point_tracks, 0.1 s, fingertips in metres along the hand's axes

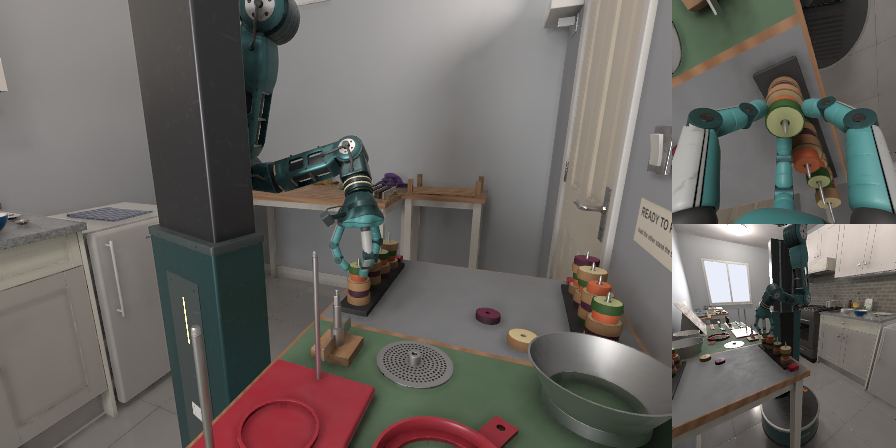R 51 90 768, 1 97 25, -21 -24 95, 40, tips 0 -28 152, 26 15 152, -23 13 151. Base. Camera 1231, -2 -97 -25
0: (359.0, 210.2, 0.738)
1: (362.8, 269.7, 0.739)
2: (355.1, 260.0, 0.796)
3 thumb: (0.000, -0.028, 0.152)
4 index: (0.026, 0.015, 0.152)
5 middle: (-0.023, 0.013, 0.151)
base: (0.000, 0.000, 0.000)

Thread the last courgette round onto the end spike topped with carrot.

0: (359.6, 203.3, 0.734)
1: (364.1, 264.1, 0.730)
2: (354.9, 253.0, 0.798)
3 thumb: (0.000, -0.036, 0.152)
4 index: (0.032, 0.019, 0.152)
5 middle: (-0.031, 0.018, 0.152)
